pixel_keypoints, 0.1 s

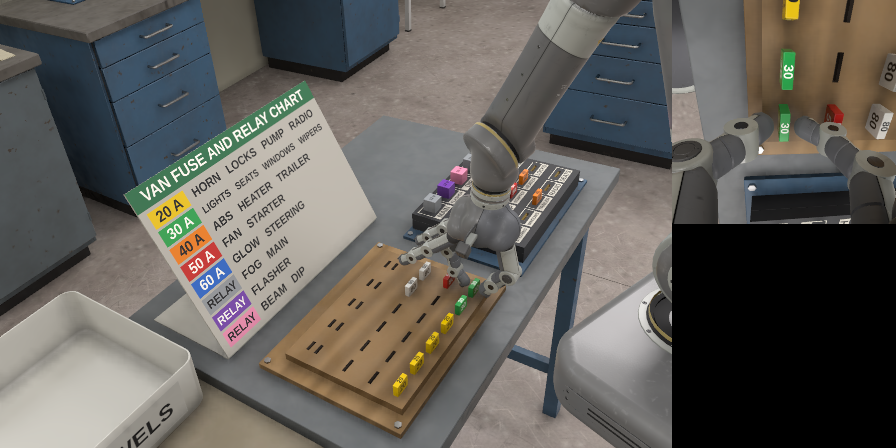R 239 97 1153, 1 78 63, -82 -36 45, 18, tips 0 -22 176, 30 123 159, 0 19 178, -30 124 157. Camera 799, -9 -81 -58

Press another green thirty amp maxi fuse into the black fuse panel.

R646502500646588501628577499t500502500i500502498m500498500r500500500
